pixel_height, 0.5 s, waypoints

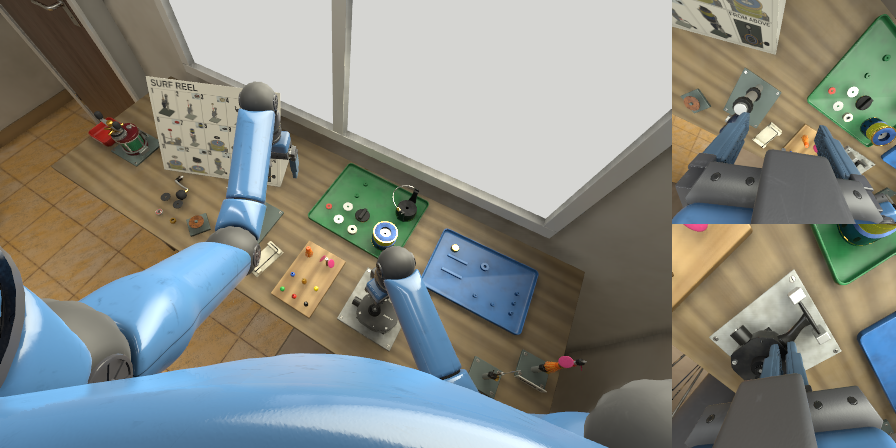R 121 832 245, 0 100 1, 83 0 55, 11. L -161 679 543, 0 100 0, 99 0 -13, 94. Base. Camera 895, 0 87 49, 100 0 0

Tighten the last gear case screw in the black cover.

R389301063499500500499 L275169217500500500500 B499500500
